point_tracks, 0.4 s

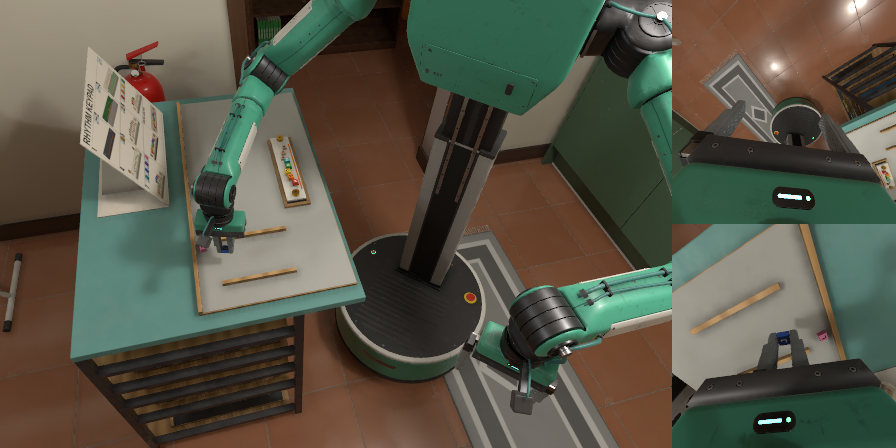R -275 58 1194, -7 63 78, -100 -5 -5, 18. L 263 257 792, -6 63 78, -87 -41 26, 110. Base. Camera 1063, 6 -63 -78
0: (218.6, 215.7, 1.100)
1: (232.0, 246.8, 1.195)
2: (216.7, 246.1, 1.193)
10: (520.3, 348.1, 0.698)
11: (457.1, 359.7, 0.809)
12: (532.8, 398.8, 0.774)
base: (0.000, 0.000, 0.000)

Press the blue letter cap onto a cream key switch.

0: (233.3, 191.9, 1.147)
1: (243.4, 226.2, 1.235)
2: (232.9, 220.1, 1.246)
